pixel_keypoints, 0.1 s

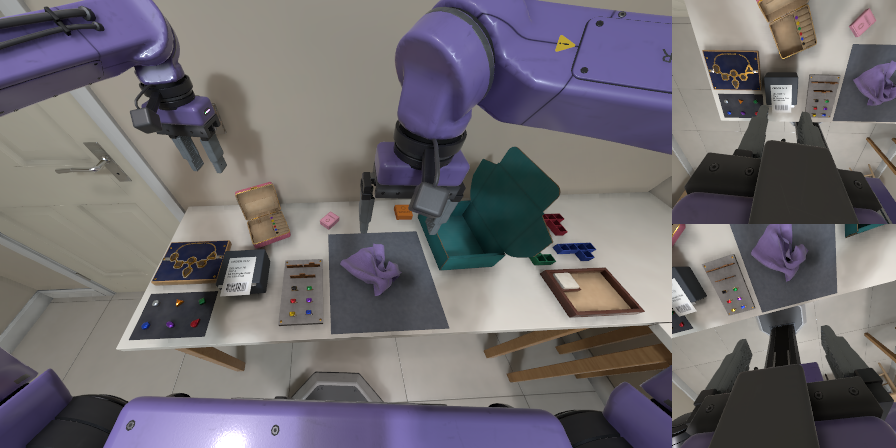R 96 -2 344, 0 63 78, 100 2 -2, 94. L -262 -124 460, 0 63 77, 99 10 -8, 41. Base. Camera 645, 0 -63 -77

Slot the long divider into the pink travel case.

R584395502 L367358573403440554382432567 B500500500
